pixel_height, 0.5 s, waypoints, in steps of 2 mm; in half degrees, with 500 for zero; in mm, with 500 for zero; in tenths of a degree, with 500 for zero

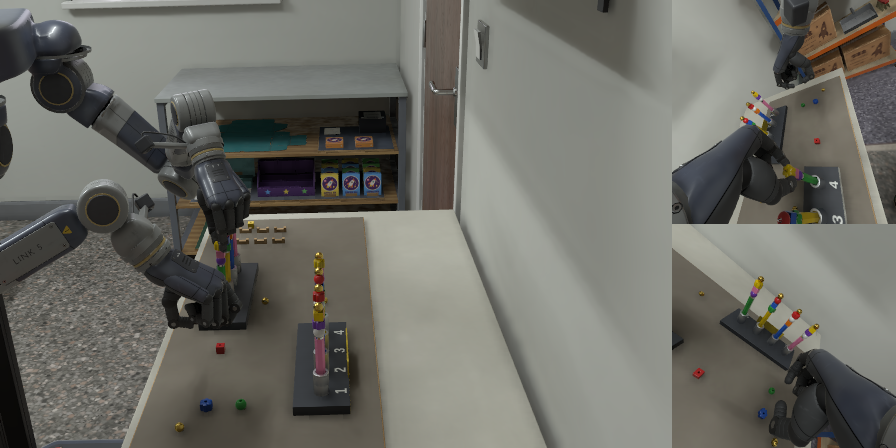R -209 572 952, 0 100 0, 100 0 1, 14, tips 17 26 106, 17 68 108, 7 44 74, -10 40 66, -21 39 59. L -216 535 1188, 0 100 0, -50 0 86, 6, tips 15 -32 125, 15 -61 126, 6 -45 65, -10 -42 57, -22 -41 52. Base. Camera 1462, -1 39 92, 100 3 0

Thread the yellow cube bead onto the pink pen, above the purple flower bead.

Rt500500500m500500500r500500500l500500500 L219240463500500500509t500505499i500494499m500501504r500500503l501502504 B500500500
